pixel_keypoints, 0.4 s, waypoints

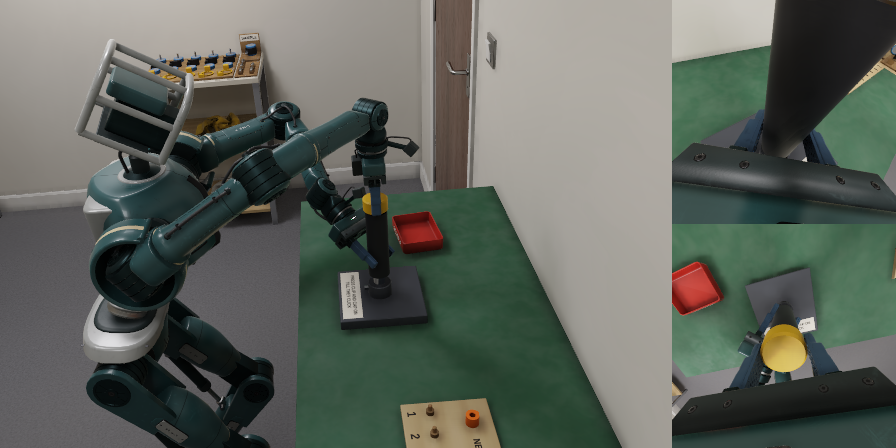R 87 -48 1484, 8 85 52, 2 52 -85, 55. L 103 75 1554, 66 70 -27, -69 42 -59, 50. Base. Camera 1015, -8 -85 -52

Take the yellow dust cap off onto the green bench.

R535390498537453496539475501 L509494501535557503552540500 B500500500
